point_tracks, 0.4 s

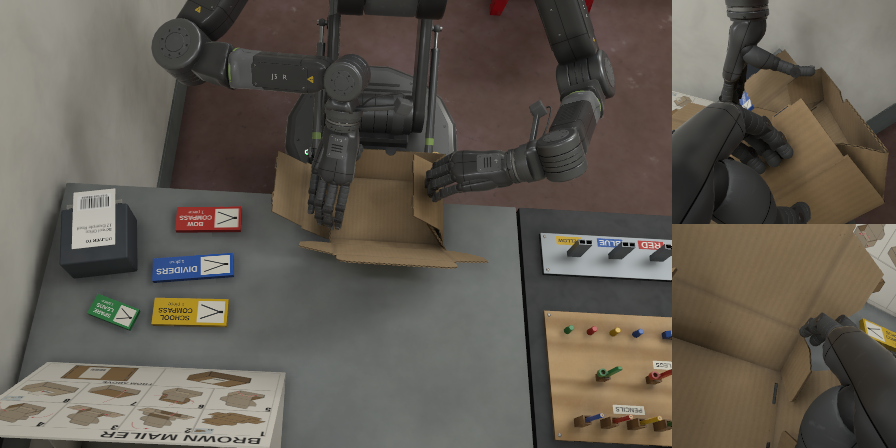R 22 -66 1229, 9 44 89, -28 87 -40, 96, tips 15 -36 107, 21 130 107, 4 130 108, -12 130 104, -30 123 86. L 208 -74 1219, -34 37 87, 94 19 28, 42, tips 15 -19 124, 21 -76 126, 4 -76 125, -13 -76 122, -27 -78 109. Base. Camera 1920, 3 -41 -91
0: (341.6, 153.9, 1.122)
1: (355.1, 162.3, 1.252)
2: (338.4, 214.8, 1.206)
3: (0.015, -0.036, 0.107)
4: (0.021, 0.130, 0.107)
5: (0.004, 0.130, 0.108)
6: (-0.012, 0.130, 0.104)
7: (-0.030, 0.123, 0.086)
10: (480.7, 153.4, 1.115)
11: (461.4, 186.6, 1.228)
12: (431.7, 179.7, 1.210)
13: (0.015, -0.019, 0.124)
14: (0.021, -0.076, 0.126)
15: (0.004, -0.076, 0.125)
16: (-0.013, -0.076, 0.122)
17: (-0.027, -0.078, 0.109)
base: (0.000, 0.000, 0.000)

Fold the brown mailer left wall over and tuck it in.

0: (342.4, 155.7, 1.136)
1: (355.2, 164.0, 1.266)
2: (338.7, 215.9, 1.219)
3: (0.015, -0.037, 0.106)
5: (0.004, 0.130, 0.109)
6: (-0.012, 0.131, 0.104)
7: (-0.031, 0.125, 0.083)
10: (480.4, 153.5, 1.116)
11: (461.3, 186.8, 1.229)
12: (431.5, 179.9, 1.211)
14: (0.022, -0.076, 0.125)
15: (0.004, -0.076, 0.126)
16: (-0.012, -0.076, 0.122)
